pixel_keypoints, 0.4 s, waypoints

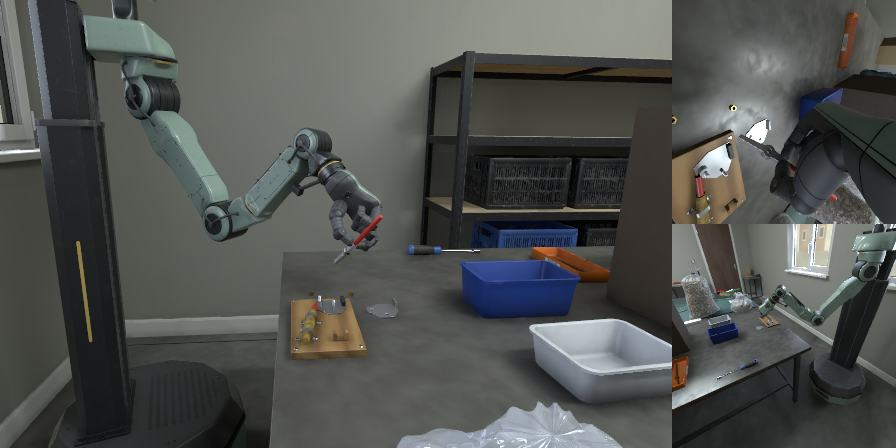R 41 46 845, -2 77 -63, 87 32 37, 0, tips 24 43 128, 25 66 130, 8 54 76, -13 52 67. Base. Camera 361, 1 -98 -22

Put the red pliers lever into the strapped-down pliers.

R518468501514529500524535502t501507498i501491494m500500501r500500500 B500500432
